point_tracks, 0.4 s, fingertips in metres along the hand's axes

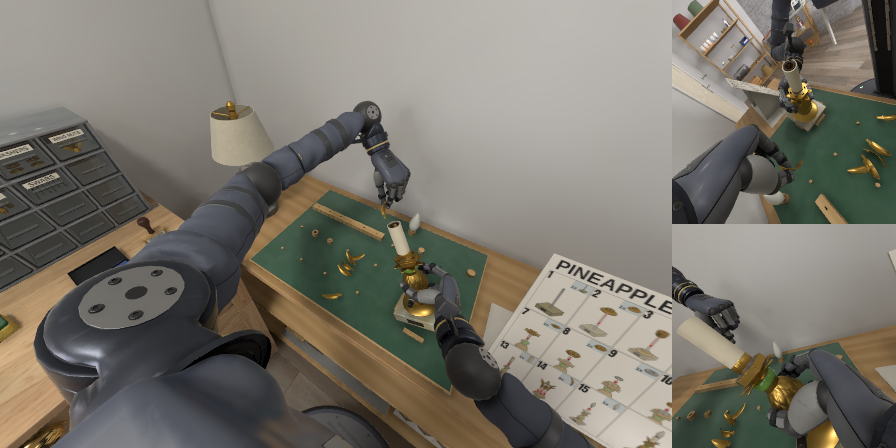R 179 127 555, -50 -12 86, 75 -55 36, 43, tips 17 19 124, 24 74 125, 5 79 125, -10 43 56, -22 42 51. L 136 -59 646, 6 71 70, -60 -53 60, 0, tips 14 -39 125, 16 -55 126, 7 -43 71, -10 -40 64, -21 -40 58. Base. Camera 613, 0 -70 -71
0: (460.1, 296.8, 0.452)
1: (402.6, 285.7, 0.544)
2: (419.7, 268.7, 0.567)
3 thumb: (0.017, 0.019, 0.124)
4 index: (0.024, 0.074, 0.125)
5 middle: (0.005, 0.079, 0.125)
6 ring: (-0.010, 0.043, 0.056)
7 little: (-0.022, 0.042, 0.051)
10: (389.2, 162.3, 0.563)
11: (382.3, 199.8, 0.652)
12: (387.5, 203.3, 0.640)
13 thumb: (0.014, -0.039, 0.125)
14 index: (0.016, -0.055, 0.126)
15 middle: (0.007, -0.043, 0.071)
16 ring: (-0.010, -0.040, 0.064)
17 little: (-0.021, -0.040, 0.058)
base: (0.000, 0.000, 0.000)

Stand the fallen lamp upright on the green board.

0: (475.8, 312.6, 0.449)
1: (416.2, 286.9, 0.533)
2: (426.7, 276.9, 0.548)
3 thumb: (0.020, 0.057, 0.111)
4 index: (0.021, 0.054, 0.121)
5 middle: (0.006, 0.053, 0.117)
6 ring: (-0.011, 0.043, 0.055)
7 little: (-0.021, 0.041, 0.052)
10: (389.0, 162.4, 0.562)
11: (382.1, 199.9, 0.652)
12: (387.3, 203.4, 0.640)
13 thumb: (0.015, -0.043, 0.124)
14 index: (0.016, -0.052, 0.125)
15 middle: (0.006, -0.043, 0.071)
17 little: (-0.021, -0.040, 0.057)
